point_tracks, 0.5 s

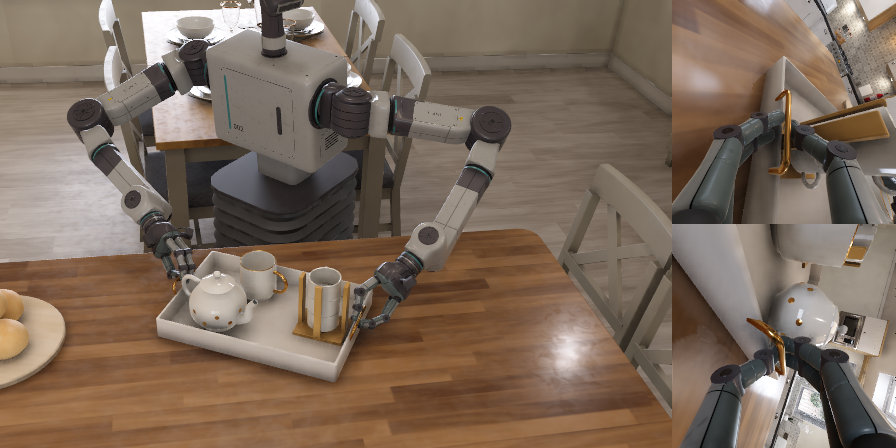R -343 117 1766, 55 71 -44, 43 -69 -58, 0, tips 0 -7 144, 12 0 143, -12 5 146. L 51 203 1675, -68 68 -28, -65 -73 -22, 4, tips 0 8 145, 12 -7 146, -12 -18 145. Camera 1133, 4 -84 -54
0: (161.3, 236.7, 1.819)
1: (183.4, 277.3, 1.771)
2: (186.1, 271.6, 1.760)
3: (0.000, -0.007, 0.144)
4: (0.012, 0.000, 0.143)
5: (-0.012, 0.005, 0.146)
10: (395.1, 277.7, 1.708)
11: (355.3, 312.8, 1.672)
12: (362.2, 320.4, 1.678)
13: (0.000, 0.008, 0.145)
14: (0.012, -0.007, 0.146)
15: (-0.012, -0.018, 0.145)

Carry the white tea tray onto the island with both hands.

0: (154.7, 232.7, 1.819)
1: (174.3, 278.1, 1.781)
2: (181.4, 262.9, 1.750)
3: (0.000, -0.030, 0.145)
4: (0.012, 0.023, 0.146)
5: (-0.012, 0.027, 0.146)
10: (402.4, 273.9, 1.698)
11: (356.2, 302.1, 1.658)
12: (375.3, 323.4, 1.672)
13: (0.000, 0.034, 0.144)
14: (0.012, -0.029, 0.146)
15: (-0.012, -0.036, 0.146)
